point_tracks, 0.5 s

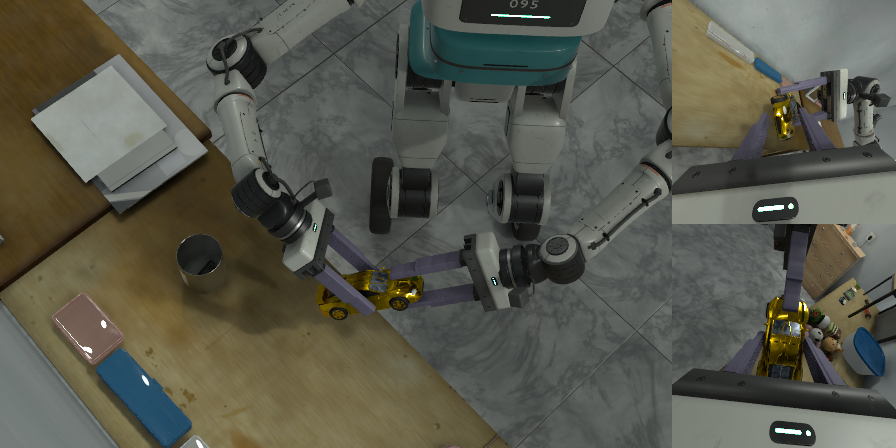R 54 109 1635, 69 61 39, -15 65 -75, 72. L 112 102 1616, -92 19 34, -36 -74 -57, 56. Camera 1732, 0 -44 -90
0: (317.2, 245.5, 1.588)
1: (371.2, 270.1, 1.669)
2: (364.3, 308.6, 1.600)
10: (474.6, 273.2, 1.575)
11: (396.1, 268.9, 1.594)
12: (410.9, 301.6, 1.638)

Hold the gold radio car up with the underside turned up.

0: (317.3, 245.2, 1.588)
1: (371.0, 271.8, 1.665)
2: (364.7, 306.2, 1.604)
10: (474.8, 272.9, 1.575)
11: (401.8, 280.8, 1.610)
12: (405.6, 289.4, 1.622)
